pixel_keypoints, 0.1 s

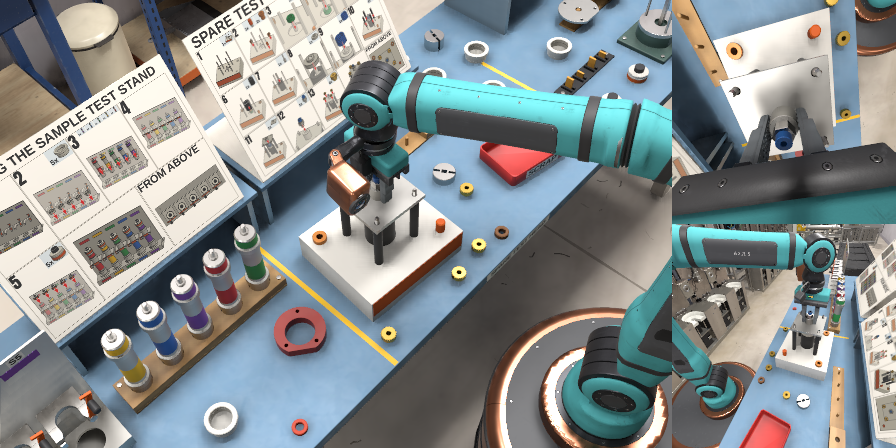R 74 -62 1308, 8 59 80, 65 58 -49, 32. Camera 1216, -7 -59 -80

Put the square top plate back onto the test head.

R539378501528431503554463497
